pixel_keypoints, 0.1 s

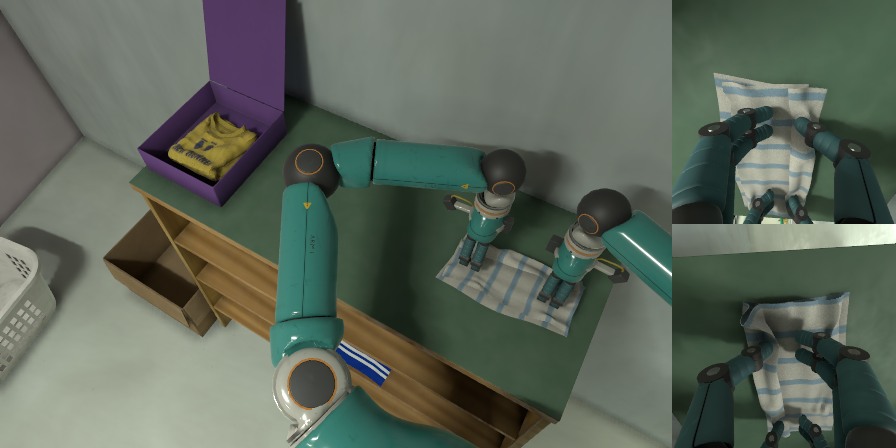R 401 116 961, 4 56 83, -54 71 -46, 24, tips 0 -21 145, 12 20 147, -12 20 147. L 273 55 1009, 5 58 81, 54 -70 47, 23, tips 0 20 145, 12 -20 147, -12 -20 146. Base. Camera 1758, -6 -55 -83

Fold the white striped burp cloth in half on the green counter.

R738542501719581500712605502t500500500i500500500m500500500 L651486501645528502634555499t500500500i500500500m500500500 B500500500
